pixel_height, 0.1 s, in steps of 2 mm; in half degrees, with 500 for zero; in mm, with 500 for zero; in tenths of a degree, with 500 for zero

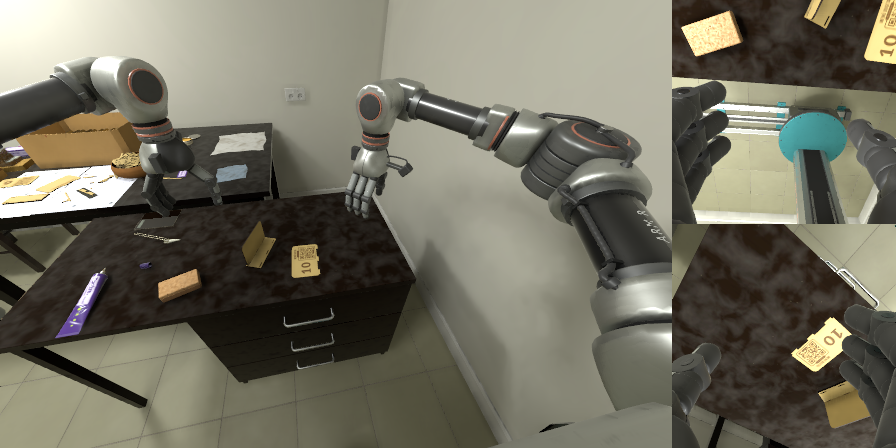R 86 359 509, 0 100 0, -59 0 -80, 91, tips 0 -58 145, 23 51 147, 0 51 147, -23 51 147. L -333 314 440, 0 100 0, 98 0 18, 89, tips 0 57 146, 23 -49 147, 0 -49 147, -23 -49 147. Base. Camera 1362, 0 66 75, 100 0 0

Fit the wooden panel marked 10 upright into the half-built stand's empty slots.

R353202496500471500495t500501500i500497500m500497500r500497500 L189201524500500500483t500492499i500511500m500511500r500511500 B500500500
